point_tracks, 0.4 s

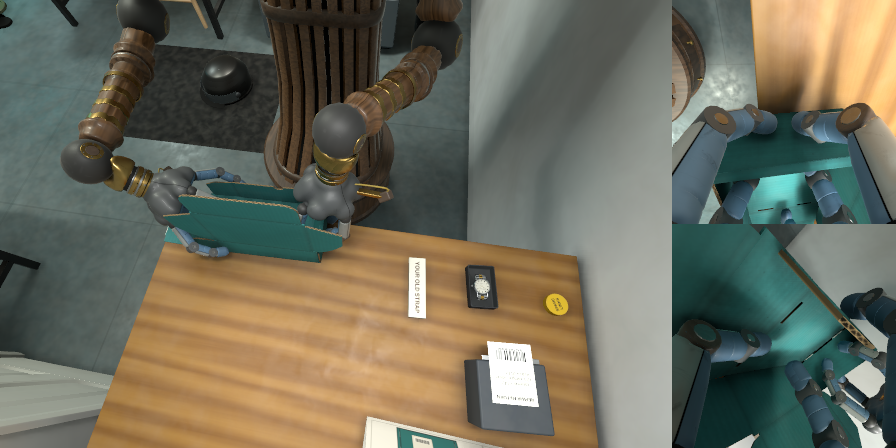R -242 -14 768, 76 36 54, 63 -19 -75, 26, tips 0 -31 176, 83 2 180, 0 15 179, -79 2 178. L -30 -1 748, -13 49 86, 60 73 -33, 40, tips 0 25 178, 23 0 179, 0 -35 179, -31 -1 179. Base. Camera 1531, -4 -39 -92
0: (177.0, 196.1, 0.703)
1: (226.2, 219.0, 0.785)
2: (234.0, 214.9, 0.750)
3: (0.000, -0.031, 0.176)
4: (0.083, 0.002, 0.180)
5: (0.000, 0.015, 0.179)
6: (-0.079, 0.002, 0.178)
10: (327.1, 191.7, 0.645)
11: (329.5, 232.2, 0.738)
12: (313.9, 212.7, 0.758)
13: (0.000, 0.025, 0.178)
14: (0.023, 0.000, 0.179)
15: (0.000, -0.035, 0.179)
16: (-0.031, -0.001, 0.179)
base: (0.000, 0.000, 0.000)

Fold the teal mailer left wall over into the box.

0: (179.9, 197.9, 0.711)
1: (227.3, 220.9, 0.799)
2: (237.5, 215.4, 0.752)
3: (0.000, -0.040, 0.180)
4: (0.082, 0.000, 0.179)
6: (-0.073, 0.002, 0.178)
10: (327.4, 193.5, 0.651)
11: (328.2, 231.5, 0.747)
12: (315.7, 215.9, 0.763)
13: (0.000, 0.018, 0.176)
14: (0.014, 0.000, 0.174)
15: (0.000, -0.024, 0.175)
16: (-0.020, 0.000, 0.174)
